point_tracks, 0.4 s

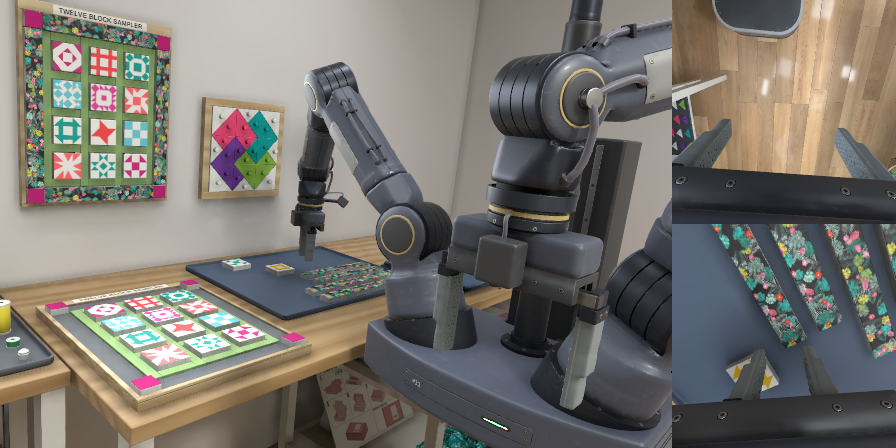R -79 78 1380, -10 98 19, 36 22 -91, 39. L 145 120 457, -9 98 20, 70 20 -69, 110. Base. Camera 421, 9 -98 -19
0: (309.0, 207.9, 1.356)
1: (301.4, 249.9, 1.406)
2: (308.4, 255.9, 1.353)
10: (524.5, 225.8, 0.434)
11: (577.9, 392.3, 0.413)
12: (439.6, 334.4, 0.502)
base: (0.000, 0.000, 0.000)

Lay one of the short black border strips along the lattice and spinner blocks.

0: (334.1, 211.3, 1.412)
1: (323.4, 251.8, 1.457)
2: (336.7, 257.2, 1.413)
